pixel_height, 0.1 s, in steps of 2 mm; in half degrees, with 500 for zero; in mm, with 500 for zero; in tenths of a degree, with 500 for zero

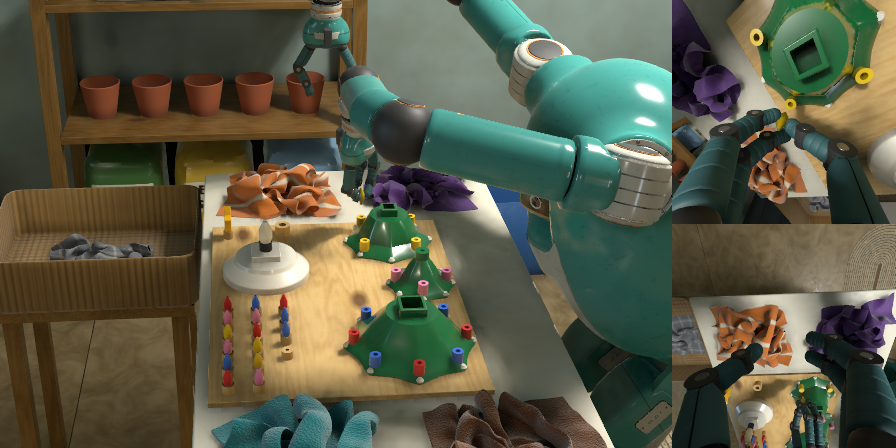R -13 750 1994, 0 100 0, 99 0 10, 47, tips 0 -32 145, 12 32 147, -12 31 147. L 49 862 1757, 2 97 26, -46 24 -86, 0, tips 0 9 144, 12 -11 147, -12 2 143. Base. Camera 1714, 0 47 88, 100 -1 0

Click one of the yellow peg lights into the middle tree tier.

R325087482500500500501t500500500i500500500m500500500 L358196421500500501500t500484492i500520490m500507496 B500500500
